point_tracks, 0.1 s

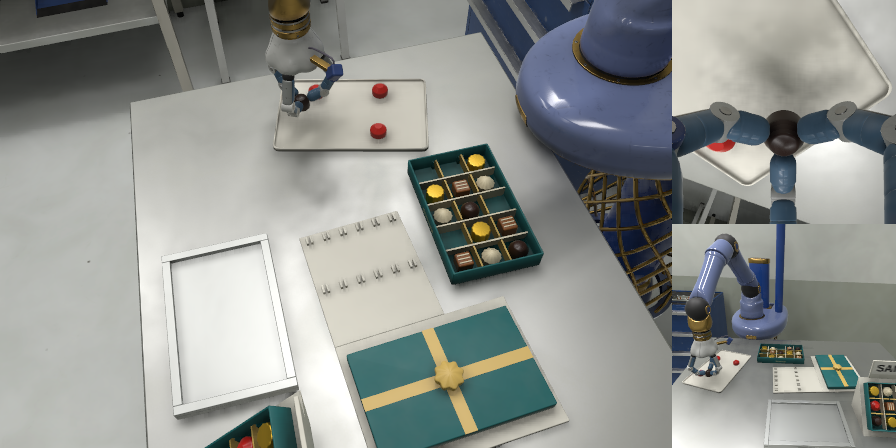R -59 -207 1026, 5 58 82, -96 24 -11, 21, tips 0 -19 132, 16 9 133, -16 9 133. Camera 1657, -6 -58 -82
0: (292.5, 42.7, 0.928)
1: (312.1, 98.1, 1.029)
2: (288.3, 103.5, 1.024)
3: (0.000, -0.019, 0.132)
4: (0.016, 0.009, 0.133)
5: (-0.016, 0.009, 0.133)

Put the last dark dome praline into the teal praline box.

0: (312.4, 48.9, 0.910)
1: (326.1, 105.5, 1.009)
2: (310.7, 109.5, 1.006)
3: (0.000, -0.011, 0.127)
4: (0.004, 0.003, 0.125)
5: (-0.004, 0.003, 0.124)
